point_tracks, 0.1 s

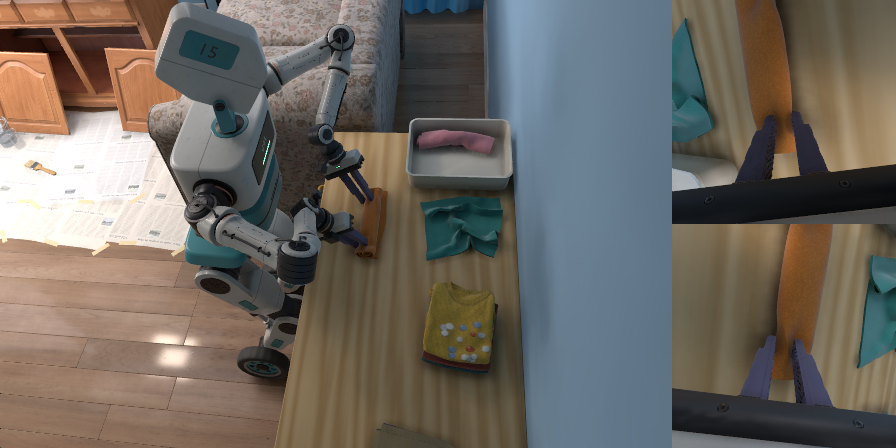R 72 55 1794, 61 34 71, 79 -26 -55, 22. L 96 -83 1896, 55 70 45, -79 26 55, 22. Base. Camera 1493, -11 -60 -79
0: (334.6, 228.0, 1.708)
1: (353.3, 243.1, 1.806)
2: (364.6, 239.7, 1.783)
10: (344.8, 168.8, 1.841)
11: (359.8, 198.7, 1.907)
12: (370.6, 194.9, 1.884)
base: (0.000, 0.000, 0.000)

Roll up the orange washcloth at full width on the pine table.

0: (334.6, 228.6, 1.709)
1: (353.3, 243.5, 1.807)
2: (364.4, 240.2, 1.784)
10: (345.0, 169.2, 1.843)
11: (360.3, 198.9, 1.908)
12: (370.3, 195.4, 1.887)
